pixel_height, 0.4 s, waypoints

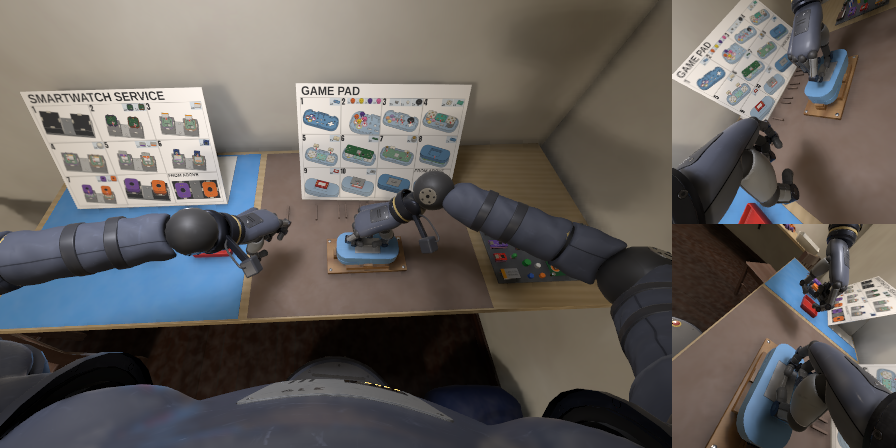R 75 601 316, -1 100 1, -100 -1 0, 9, tips 18 30 105, 18 63 106, 7 45 63, -10 43 55, -22 42 51. L -144 563 292, 0 100 1, -61 0 -79, 20, tips 17 -23 107, 17 -72 108, 6 -43 74, -10 -40 66, -21 -40 59. Base. Head 4 58. Camera 652, 0 85 53, 100 0 0

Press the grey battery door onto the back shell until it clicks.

R366243059499501499502t500498501i500502500m500499501r500500500l501500500 L272245088500500500500t500500500i501499500m500500500r500500499l499500500 B500500500
